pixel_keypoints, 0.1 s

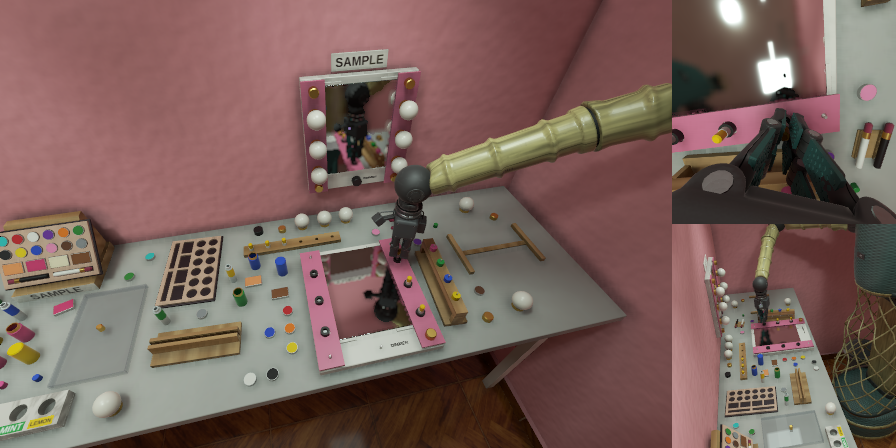R 176 72 857, 1 70 71, 23 -70 68, 8. Camera 1541, 0 -70 -72

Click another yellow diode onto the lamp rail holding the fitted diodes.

R569494504561543507562535501
